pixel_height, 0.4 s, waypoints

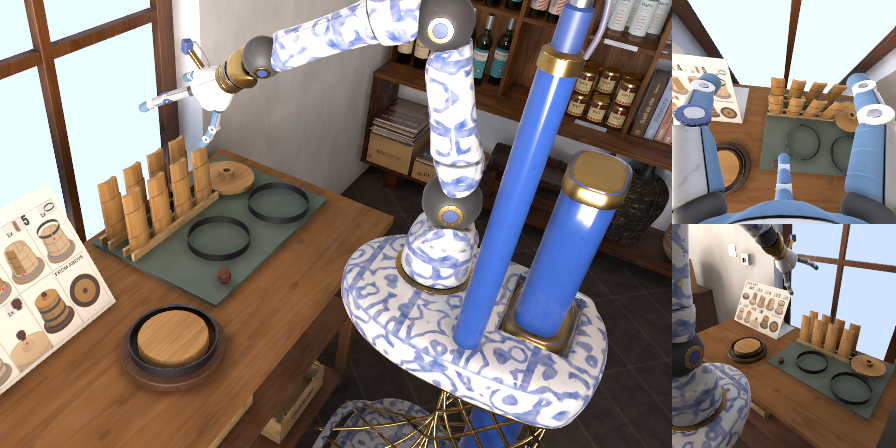R -254 617 1145, -68 65 34, 65 33 68, 142, tips 0 -82 147, 71 41 147, -71 41 147. Base. Camera 1049, 6 61 79, 99 -10 0

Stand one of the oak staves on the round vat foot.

R161114439495493508500t500500500i500500500m500500500 B500500500
